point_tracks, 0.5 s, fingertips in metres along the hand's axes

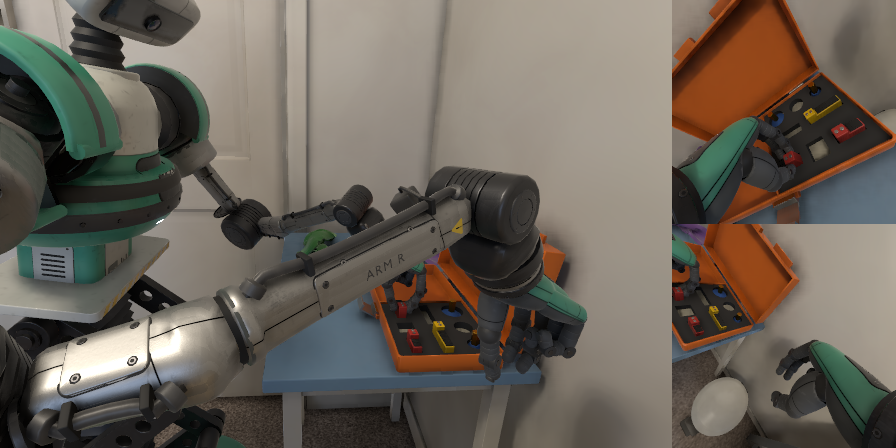R 185 151 404, -3 95 31, 86 -13 49, 24, tips 15 27 124, 24 66 125, 7 66 125, -10 41 66, -22 39 60. L 129 157 722, -4 95 30, -99 0 -13, 12, tips 15 -32 124, 24 -58 125, 6 -59 125, -10 -42 56, -22 -42 51. Base. Camera 1175, 3 -95 -31
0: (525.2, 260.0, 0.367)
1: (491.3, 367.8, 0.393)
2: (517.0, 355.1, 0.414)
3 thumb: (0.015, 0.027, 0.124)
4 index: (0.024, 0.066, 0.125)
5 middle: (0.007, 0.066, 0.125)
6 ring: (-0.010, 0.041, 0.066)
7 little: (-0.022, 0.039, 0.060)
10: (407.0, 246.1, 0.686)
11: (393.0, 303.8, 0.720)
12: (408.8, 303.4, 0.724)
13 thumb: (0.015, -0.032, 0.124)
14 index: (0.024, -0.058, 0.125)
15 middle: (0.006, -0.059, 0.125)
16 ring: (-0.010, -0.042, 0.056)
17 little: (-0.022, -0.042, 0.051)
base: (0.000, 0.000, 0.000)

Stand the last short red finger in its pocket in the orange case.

6 ring: (-0.010, 0.041, 0.065)
7 little: (-0.021, 0.039, 0.060)
10: (406.9, 246.1, 0.686)
11: (392.4, 303.8, 0.720)
12: (409.3, 303.4, 0.724)
14 index: (0.024, -0.060, 0.126)
15 middle: (0.007, -0.061, 0.125)
16 ring: (-0.011, -0.042, 0.056)
17 little: (-0.021, -0.042, 0.051)
